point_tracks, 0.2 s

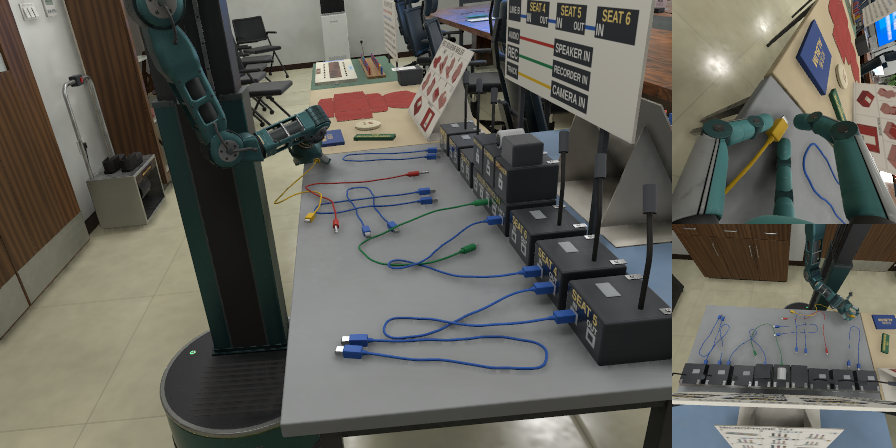R -60 -212 1606, 24 12 96, 86 -49 -15, 29, tips 0 -24 151, 19 11 152, -19 11 152. Base. Camera 508, -10 -90 -43
0: (304.3, 144.5, 1.490)
1: (309.0, 158.8, 1.610)
2: (322.4, 150.7, 1.602)
3: (0.000, -0.024, 0.151)
4: (0.019, 0.011, 0.152)
5: (-0.019, 0.011, 0.152)
base: (0.000, 0.000, 0.000)

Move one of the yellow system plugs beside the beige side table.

0: (304.2, 145.0, 1.491)
1: (312.1, 157.5, 1.609)
2: (319.1, 153.3, 1.605)
3: (0.000, -0.014, 0.148)
4: (0.005, 0.003, 0.145)
5: (-0.005, 0.003, 0.145)
